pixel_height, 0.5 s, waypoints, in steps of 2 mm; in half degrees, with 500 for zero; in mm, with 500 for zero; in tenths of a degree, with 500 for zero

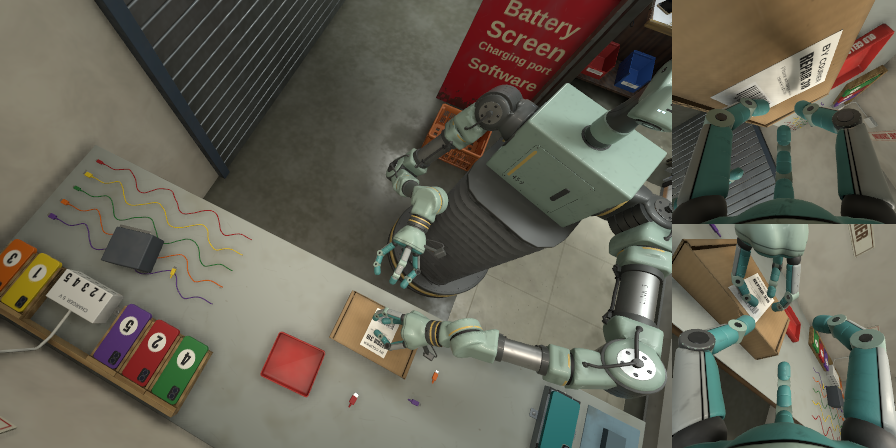R 181 843 127, -45 26 -86, -83 -48 29, 74, tips 0 -45 147, 39 22 147, -39 23 147. L 152 895 5, -70 70 13, -28 -10 -95, 32, tips 0 23 147, 23 -15 147, -19 -11 147. Base. Camera 1857, 3 95 32, 100 -3 0

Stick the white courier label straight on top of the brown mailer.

R391277507500500500501t500500500i500500500m500500500 L380322476500500500498t500500500i499504500m500500500 B500500500
